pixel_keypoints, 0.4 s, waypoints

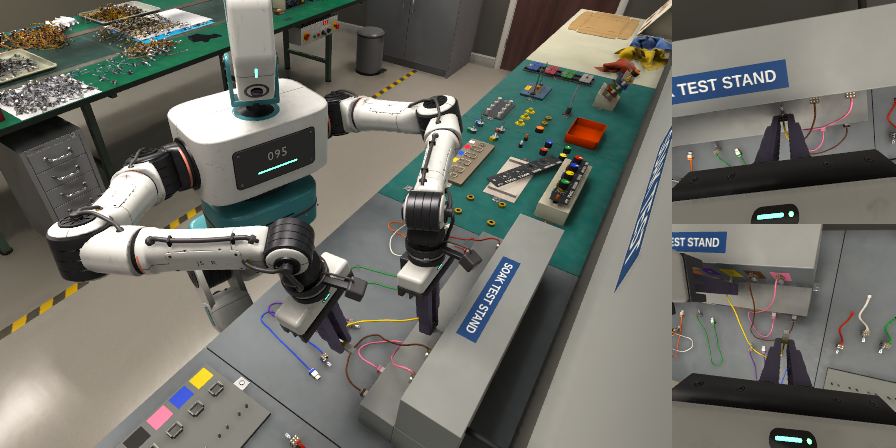R 7 202 768, 26 67 70, -56 69 -45, 11. L 178 191 853, 14 82 55, -58 52 -63, 14. Base. Camera 820, 2 -76 -65

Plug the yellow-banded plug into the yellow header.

R483616500506665497500679504 L595581495594656500599646490 B500500500
